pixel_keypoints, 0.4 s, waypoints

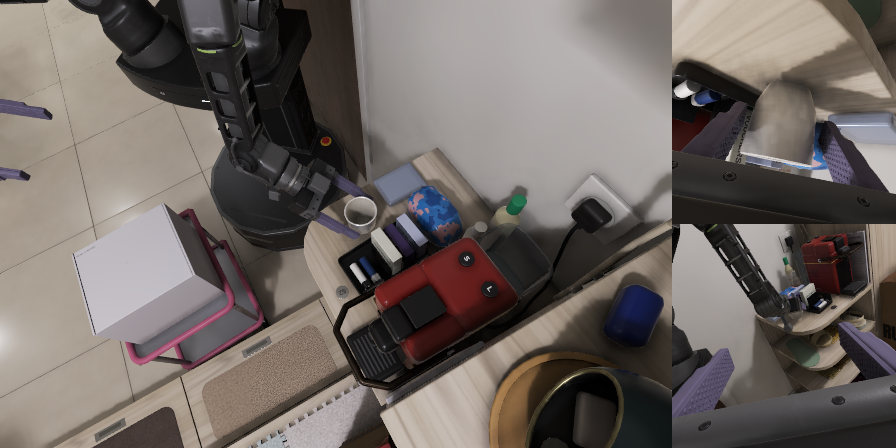R -538 -142 632, 99 13 10, -10 95 -29, 110. L 50 -17 771, 83 46 31, 35 -87 35, 77. Camera 733, -13 -42 -90

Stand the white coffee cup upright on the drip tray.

R131362500 L475446500528462496516512503
